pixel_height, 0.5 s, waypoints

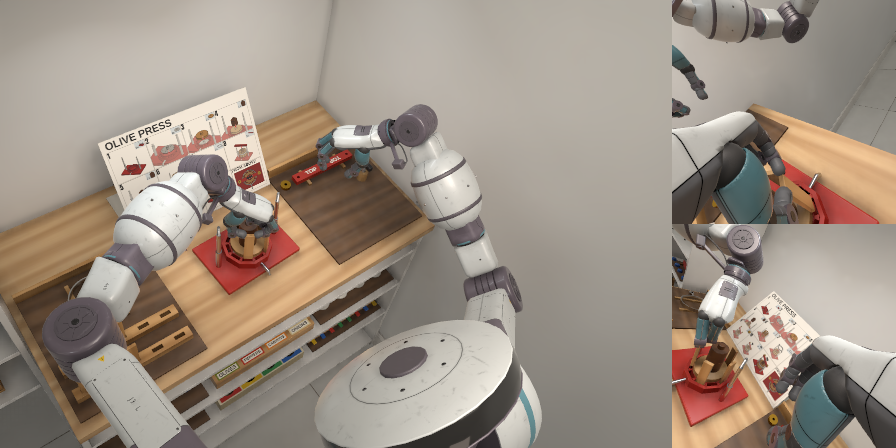R 182 1170 1028, -16 98 5, -94 -17 29, 45, tips 22 25 153, 34 90 155, 9 91 154. L -20 1281 870, -2 100 -1, -98 -2 -18, 8, tips 24 -37 133, 27 -75 136, 9 -56 78. Base. Camera 1430, 12 80 58, 99 -15 0

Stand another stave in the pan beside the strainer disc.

R336166261500500500499t500500500i500500500m500500500 L250238135500498500492t501494498i501505497m500500500 B500500500
